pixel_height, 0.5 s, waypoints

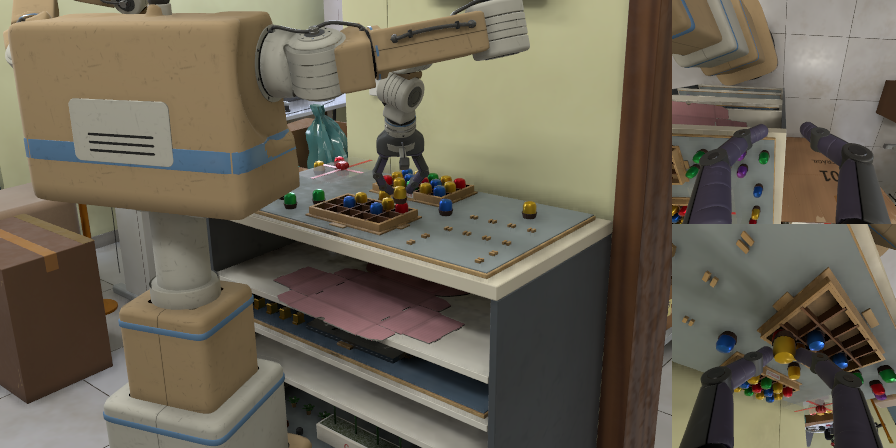R 110 461 1558, 1 91 41, -100 1 2, 22, tips 0 -19 146, 0 19 146. L -408 365 1727, 0 100 0, -78 0 63, 35, tips 0 26 147, 0 -25 146. Base. Camera 550, -1 32 95, 100 4 0

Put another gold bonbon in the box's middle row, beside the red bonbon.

R388187089499496501485t500505498i500493498 L157133186500500500499t500500500i500500501
